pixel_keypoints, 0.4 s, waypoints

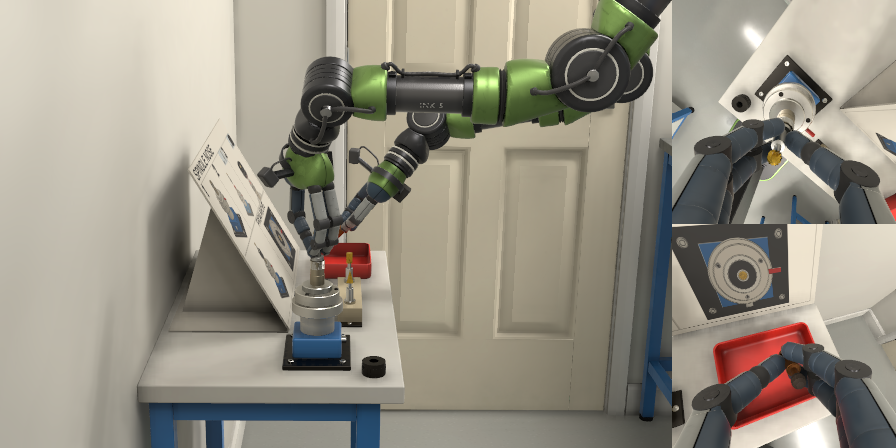R 24 -2 1905, -57 65 50, 25 -45 86, 0, tips 0 -7 145, 12 7 146, -12 10 147. L -31 30 1498, 9 97 20, -59 -11 80, 1, tips 0 10 145, 12 -8 147, -12 -9 147. Base. Camera 626, 0 -96 -28

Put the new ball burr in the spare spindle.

R550432500t500504498i500498499m500494498 L470411500471528505485534496t500512500i500487500m500488500 B500500500
